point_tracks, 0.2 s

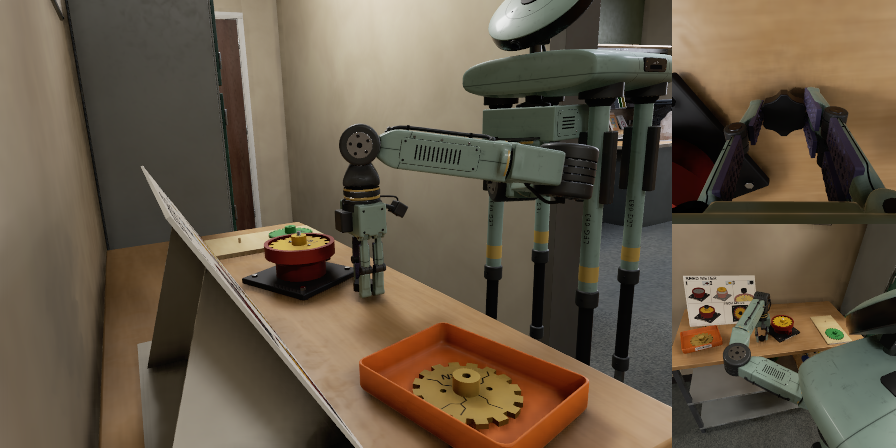R 53 104 835, 5 97 23, 37 19 -91, 39. Camera 317, -5 -97 -22
0: (361.7, 215.6, 0.808)
1: (357.5, 275.7, 0.861)
2: (371.5, 285.6, 0.808)

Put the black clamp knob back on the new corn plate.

0: (361.1, 201.6, 0.802)
1: (360.6, 265.9, 0.838)
2: (366.9, 268.7, 0.820)
